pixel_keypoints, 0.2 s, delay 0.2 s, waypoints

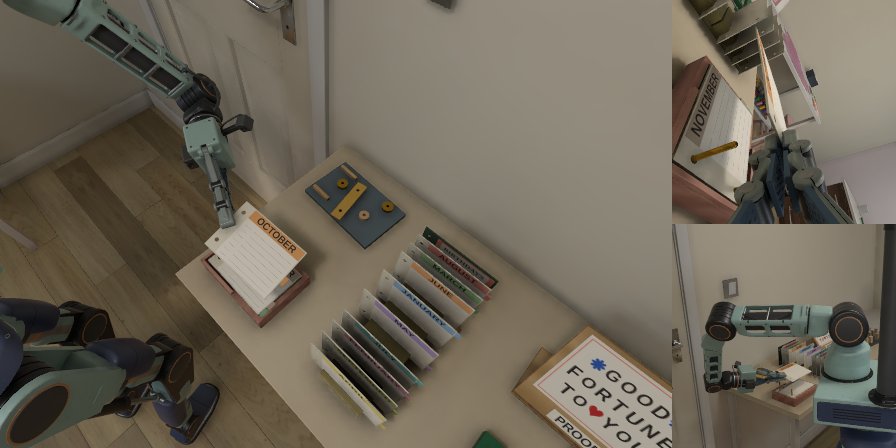R -190 -10 659, 31 88 -35, -7 -35 -94, 2. Base. Camera 676, 2 -52 -86

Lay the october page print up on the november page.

R379414521389499511387494519 B500500500
